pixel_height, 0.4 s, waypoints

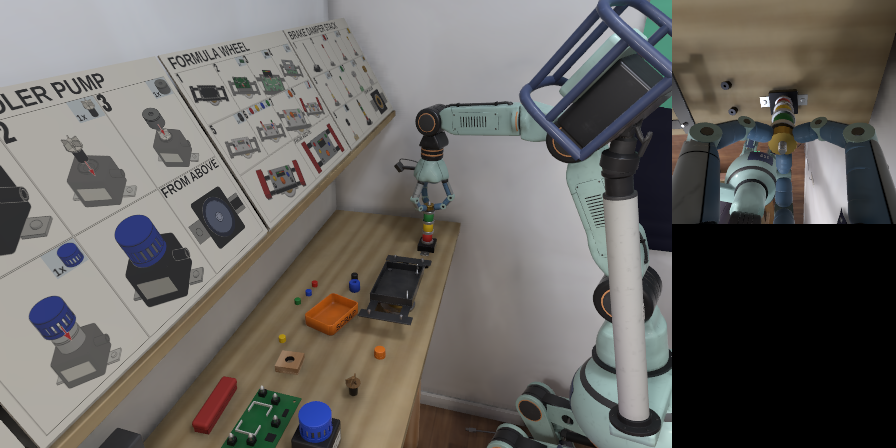R 240 567 1254, -1 100 -1, 79 1 61, 24, tips 0 -21 131, 17 9 132, -16 9 132. Base. Camera 691, -2 43 90, 100 4 0

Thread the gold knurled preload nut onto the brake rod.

R428208124500596500485t500508495i488494492m511493492 B500500500
